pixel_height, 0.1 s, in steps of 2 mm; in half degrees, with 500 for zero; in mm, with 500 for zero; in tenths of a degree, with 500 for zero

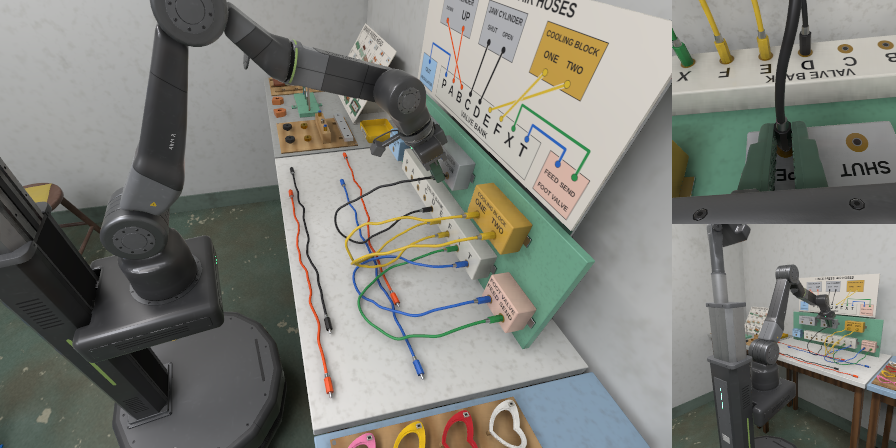R 230 446 653, 50 86 11, -20 0 98, 12. Base. Camera 1439, 0 68 74, 100 0 0

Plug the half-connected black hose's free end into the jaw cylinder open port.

R439173496500500500488
